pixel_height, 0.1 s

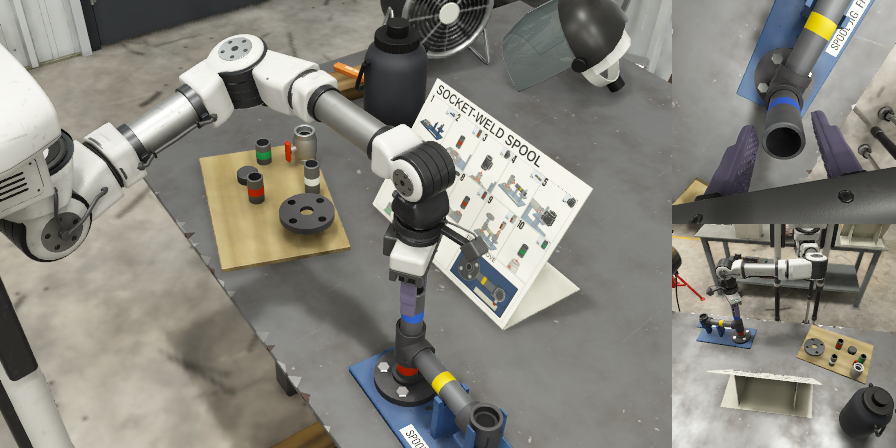R 108 835 800, 1 100 0, -35 0 -94, 49. Base. Camera 1045, 0 66 75, 100 1 0

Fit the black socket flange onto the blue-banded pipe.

R412278237500500500540 B500500500
